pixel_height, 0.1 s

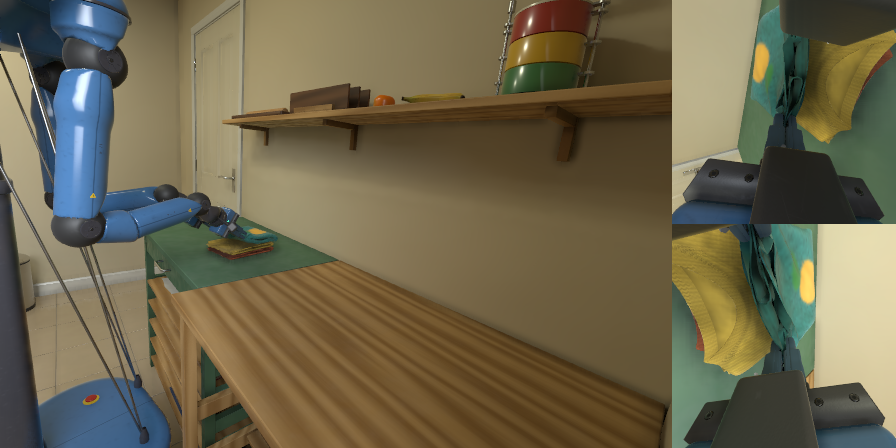R -329 306 1134, 41 58 70, 33 -82 48, 7. L -443 298 1194, 52 58 63, -33 82 -47, 5. Base. Camera 397, 2 21 98, 100 -8 0

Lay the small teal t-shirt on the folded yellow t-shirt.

R240235085502500498499 L215227092501500499499 B500500500
